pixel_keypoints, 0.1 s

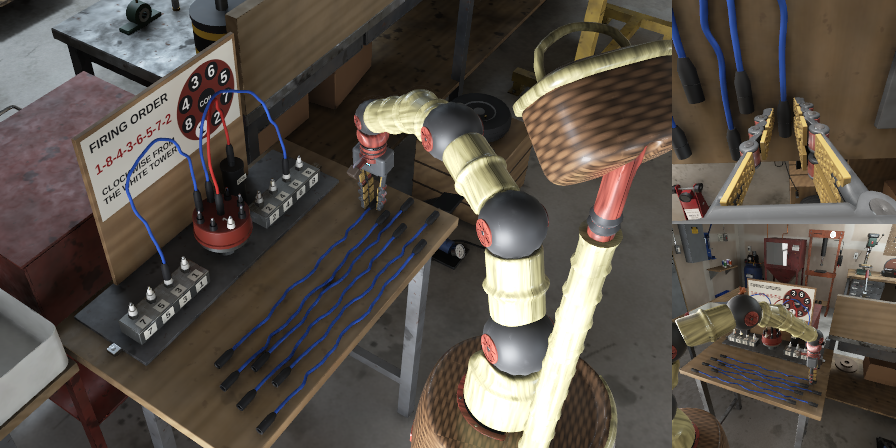R 97 -61 2078, 4 66 75, -82 -40 40, 25. Base. Camera 1440, 0 -71 -70

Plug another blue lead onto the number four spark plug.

R536412500540465502533460497 B500500500
